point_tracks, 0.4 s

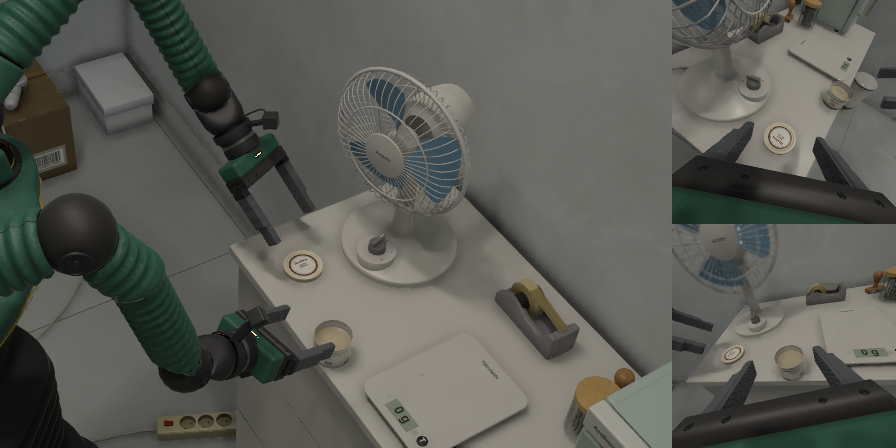R -50 166 1721, 59 -10 80, 71 55 -45, 88. L -79 -4 1907, 51 82 26, -54 54 -64, 92. Camera 2271, 7 -70 -71
0: (251.8, 345.6, 1.625)
1: (278.4, 310.6, 1.745)
2: (327.1, 352.0, 1.697)
10: (251.2, 161.6, 1.876)
11: (269.3, 238.5, 1.871)
12: (306.9, 203.1, 1.943)

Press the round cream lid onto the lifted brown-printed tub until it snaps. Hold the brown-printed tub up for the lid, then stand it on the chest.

0: (262.9, 353.3, 1.648)
1: (288.9, 319.7, 1.770)
2: (336.8, 360.8, 1.720)
10: (260.0, 176.6, 1.876)
11: (277.6, 253.7, 1.878)
12: (314.8, 216.0, 1.947)
